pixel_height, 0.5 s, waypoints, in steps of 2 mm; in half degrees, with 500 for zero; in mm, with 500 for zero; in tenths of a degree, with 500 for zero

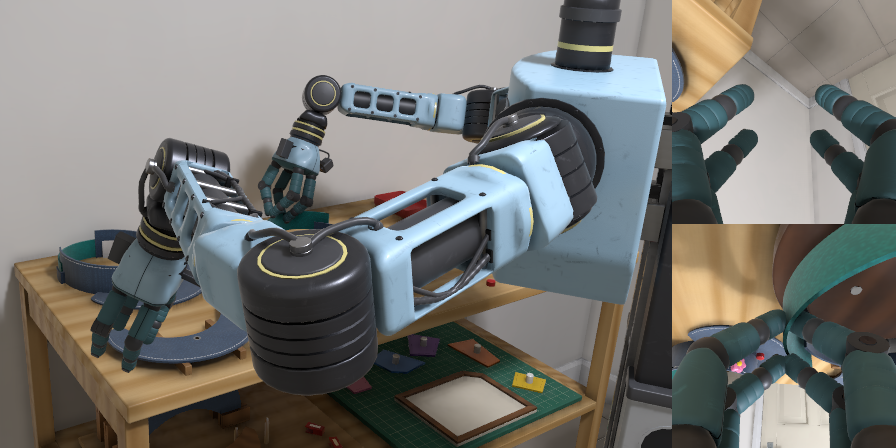R -78 463 1316, -30 89 -33, 75 1 -66, 0, tips 18 -4 130, 19 8 130, -19 5 130, -19 -4 129. L -217 442 794, -36 93 10, -15 4 -99, 40, tips 19 28 131, 19 -28 131, -19 -28 131, -19 28 131. Base. Camera 1365, 2 34 94, 100 -5 0

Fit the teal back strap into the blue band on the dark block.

R278212451499502500501t500525483i500460465m500463469r500536469 L124338461500500500501i500499500m500500500r500500500 B500500500
